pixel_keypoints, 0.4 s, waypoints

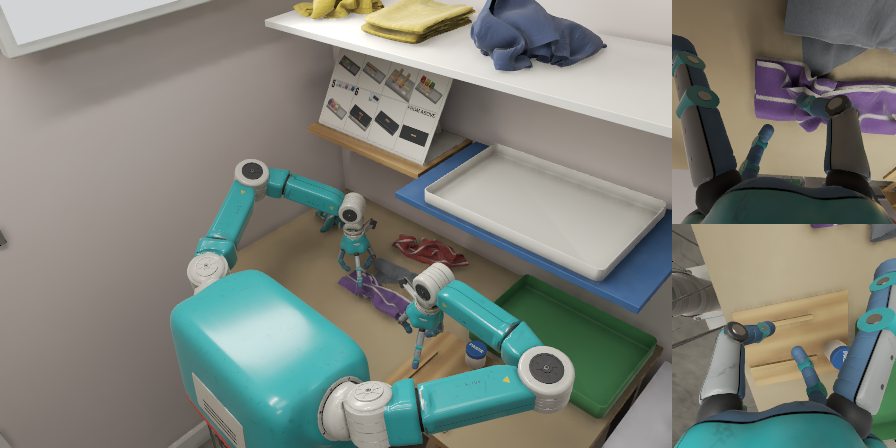R 201 260 1332, -3 63 78, 98 18 -11, 30, tips 0 -22 123, 96 0 108, 0 22 124, -96 0 109. L 63 128 1659, 8 80 59, 99 -11 1, 40, tips 0 27 123, 95 0 109, 0 -26 123, -96 0 108. Base. Camera 1153, -8 -80 -59

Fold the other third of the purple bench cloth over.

R589620500573655500591662500t500500500i500500500m500500500r500500500 L515521511530566509507568513t500500500i501500499m500499500r500500500
